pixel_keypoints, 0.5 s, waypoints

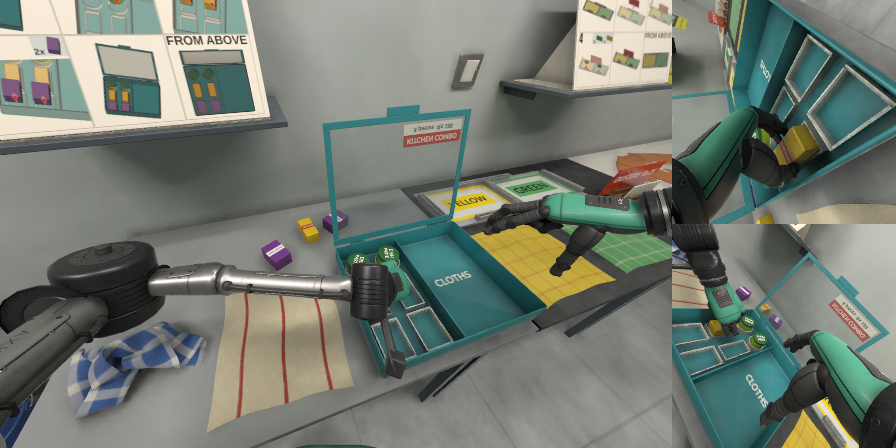R 328 42 393, -20 62 76, -74 -60 31, 96, tips 15 -12 123, 23 106 124, 6 106 125, -10 40 66, -21 39 60. L 89 157 505, -29 36 89, -92 14 -35, 35, tips 16 -21 124, 24 -71 125, 6 -71 125, -10 -43 56, -22 -41 51. Base. Head 0 33. Camera 491, 0 -76 -66

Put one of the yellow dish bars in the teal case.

Rt500500500i500500500r500500500l500500500 L568594499526608497549596502t500503500i500497500m500497500r500500500l500500500 B500500500
